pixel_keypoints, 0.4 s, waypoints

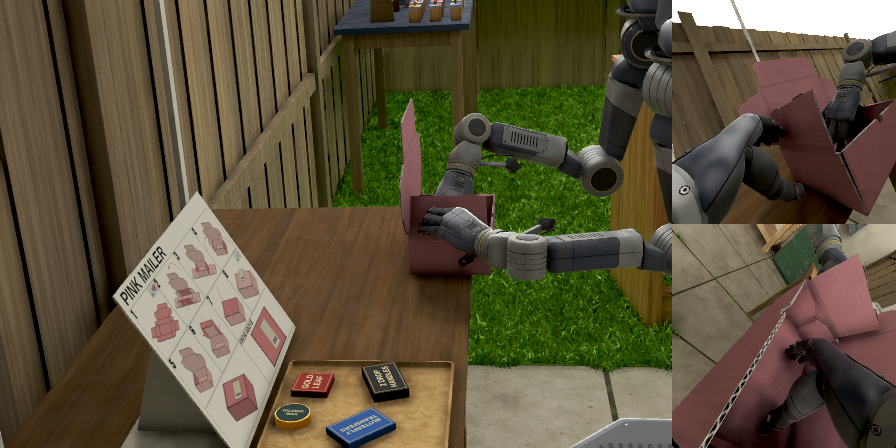R 235 34 2117, -24 89 37, -15 35 -93, 96, tips 15 -13 123, 21 108 123, 4 106 125, -12 107 121, -28 104 102. L 215 34 1925, -27 37 89, 57 80 -16, 76, tips 15 -2 124, 21 -92 125, 3 -92 125, -12 -92 122, -27 -94 107. Base. Camera 1595, -7 -93 -36

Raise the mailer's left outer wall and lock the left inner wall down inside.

R627457503612520502610549505t508522504i503483505m500500500r500500500l500500500 L633489502625551503596496502t500494500i500502500m501502500r500502500l500502501
